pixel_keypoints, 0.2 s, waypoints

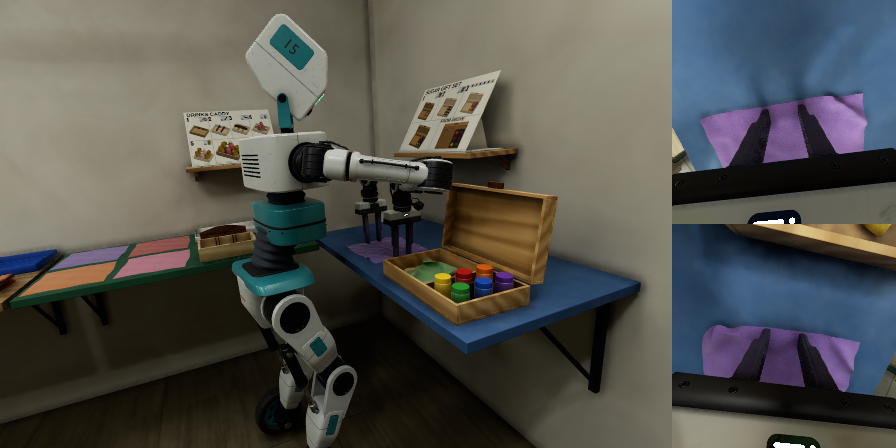R 245 108 1274, 6 96 27, -92 15 -35, 43. L 160 66 1475, 9 98 19, 92 -16 36, 43. Base. Camera 1234, -8 -97 -23

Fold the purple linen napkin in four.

R565496500571542499559545502 L534481501542521499531524502 B500500500
